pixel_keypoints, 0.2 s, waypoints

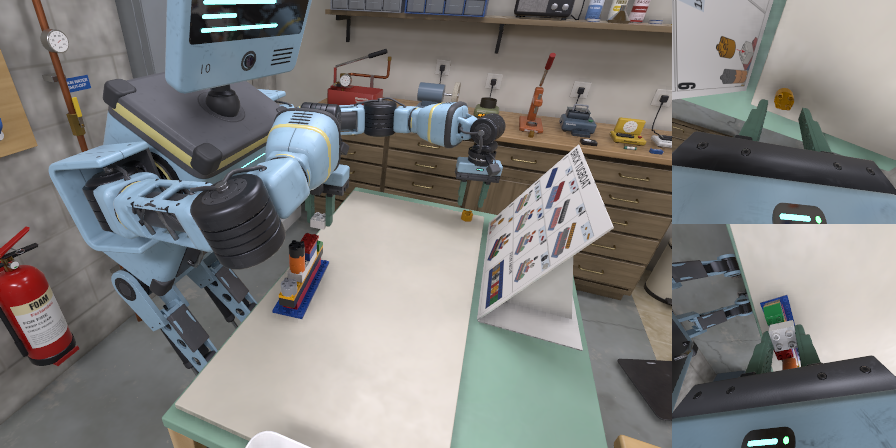R -35 -13 832, -2 86 52, 95 18 -25, 30. L 380 -64 1092, -3 86 52, -98 -12 14, 44. Base. Camera 571, 3 -85 -52

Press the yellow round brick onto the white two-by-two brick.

R473407457468487455478490464 B500500500
